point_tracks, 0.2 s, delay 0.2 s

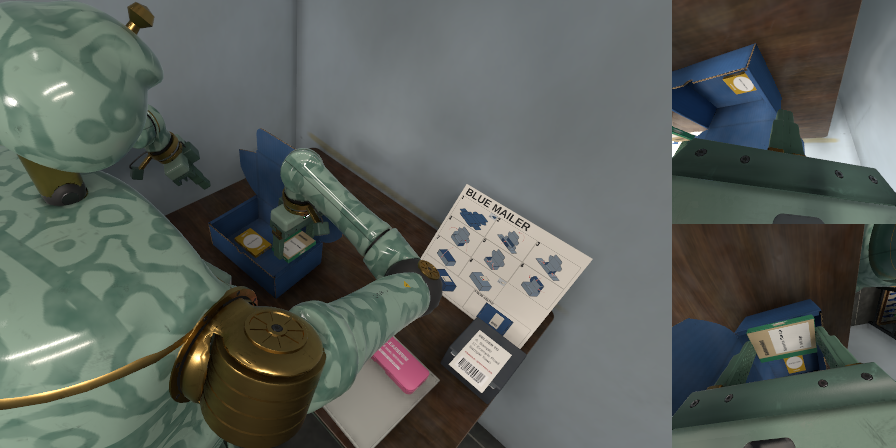R -91 41 895, -15 67 73, -69 46 -56, 83. L -323 -100 989, 35 48 81, -33 -74 58, 0. Base. Camera 1532, 8 -70 -71
0: (298.2, 203.5, 0.807)
1: (310.6, 230.5, 0.924)
2: (276.0, 253.2, 0.866)
10: (169.7, 151.9, 0.892)
11: (202.6, 179.3, 0.995)
12: (203.8, 184.9, 0.983)
base: (0.000, 0.000, 0.000)

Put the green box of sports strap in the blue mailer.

0: (278.2, 209.1, 0.879)
1: (289.5, 231.6, 0.997)
2: (259.5, 252.4, 0.943)
10: (169.6, 151.8, 0.893)
11: (202.6, 179.2, 0.995)
12: (203.7, 184.8, 0.983)
